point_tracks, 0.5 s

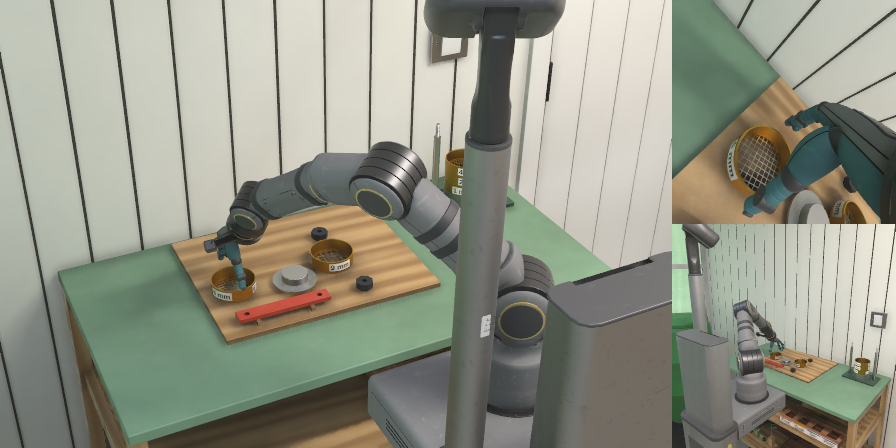R -184 81 1836, 1 85 53, -40 -48 78, 81, tips 13 -15 101, 17 91 103, 3 94 103. Base. Camera 1096, -1 -85 -53
0: (227.0, 210.9, 1.773)
1: (240.7, 283.5, 1.797)
2: (222.3, 254.3, 1.875)
3: (0.013, -0.015, 0.101)
4: (0.017, 0.091, 0.103)
5: (0.003, 0.094, 0.103)
base: (0.000, 0.000, 0.000)

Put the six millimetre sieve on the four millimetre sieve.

0: (227.7, 220.6, 1.783)
1: (241.2, 292.7, 1.807)
2: (223.0, 263.4, 1.885)
3: (0.013, -0.016, 0.101)
4: (0.018, 0.094, 0.101)
